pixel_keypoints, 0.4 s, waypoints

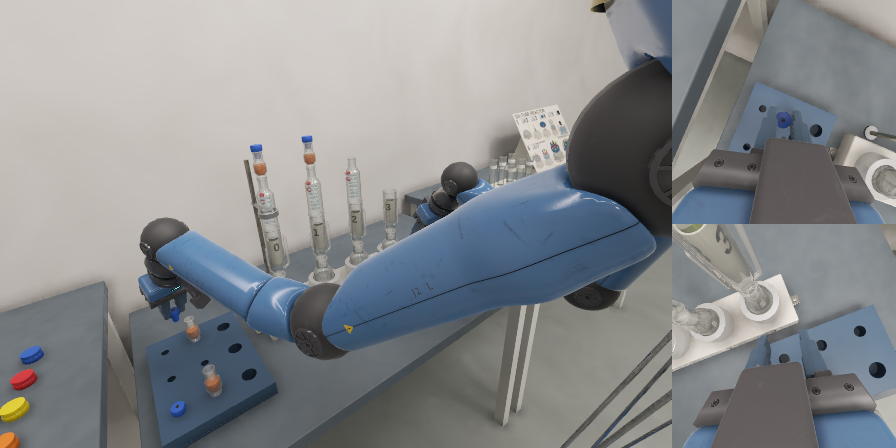R 237 29 884, -13 56 81, 92 -23 31, 42. L -353 181 698, -29 70 66, 68 -34 65, 21. Camera 533, -9 -92 -39

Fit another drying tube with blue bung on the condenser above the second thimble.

R602475500 L347567518355609512341621521
